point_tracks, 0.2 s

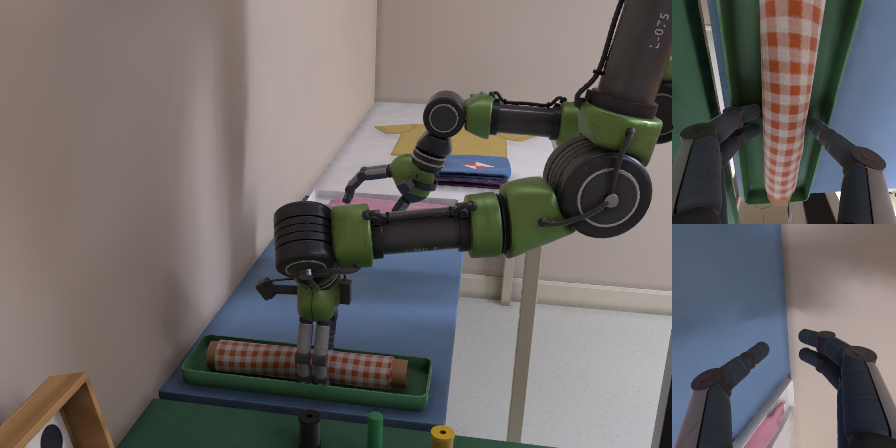R 41 -32 1449, -83 45 31, -53 -82 -21, 32, tips 0 -25 145, 12 24 147, -12 24 146. L -20 192 1086, 1 90 43, 21 -42 88, 51, tips 0 35 146, 12 -34 147, -12 -33 147. Base. Camera 1365, 1 -94 -34
0: (413.3, 175.0, 1.411)
1: (364.6, 217.2, 1.454)
2: (350.0, 194.0, 1.444)
3: (0.000, -0.025, 0.145)
4: (0.012, 0.024, 0.147)
5: (-0.012, 0.024, 0.146)
10: (318.9, 286.1, 1.035)
11: (326.1, 347.0, 1.117)
12: (314.3, 376.4, 1.054)
13: (0.000, 0.035, 0.146)
14: (0.012, -0.034, 0.147)
15: (-0.012, -0.033, 0.147)
base: (0.000, 0.000, 0.000)

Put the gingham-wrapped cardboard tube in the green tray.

0: (413.4, 174.9, 1.411)
1: (364.7, 217.2, 1.454)
2: (350.1, 194.0, 1.443)
4: (0.012, 0.025, 0.147)
10: (318.5, 285.4, 1.034)
11: (325.9, 346.1, 1.118)
12: (313.8, 376.1, 1.053)
13: (0.000, 0.036, 0.146)
14: (0.012, -0.035, 0.147)
15: (-0.012, -0.035, 0.147)
